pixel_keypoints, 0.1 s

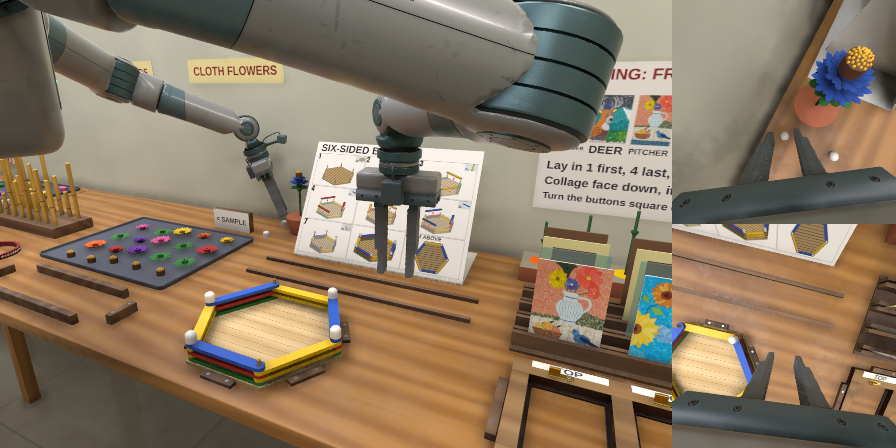R 102 73 762, 2 95 32, 92 11 -36, 36. L -160 -43 1330, 36 87 34, 13 32 -94, 36. Base. Camera 440, -1 -95 -32

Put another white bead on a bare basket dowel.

R560462500543559500574566500 L430433504446490508446483501 B500500500
